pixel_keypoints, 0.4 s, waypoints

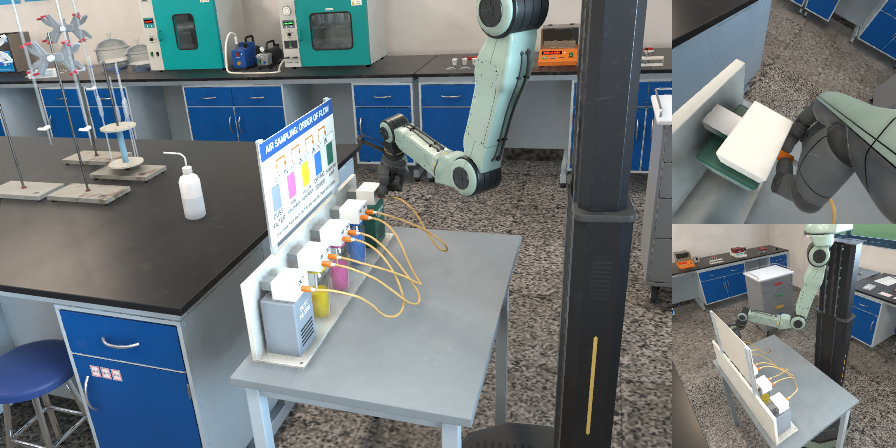R 146 -80 2018, -20 95 24, 33 -17 93, 0, tips 21 42 128, 25 68 131, 8 54 76, -14 52 67. Base. Camera 895, -9 -92 -39

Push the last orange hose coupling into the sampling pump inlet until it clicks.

R555405502545461500547460500t504522487i504479485m500499501r500500500 B500500501
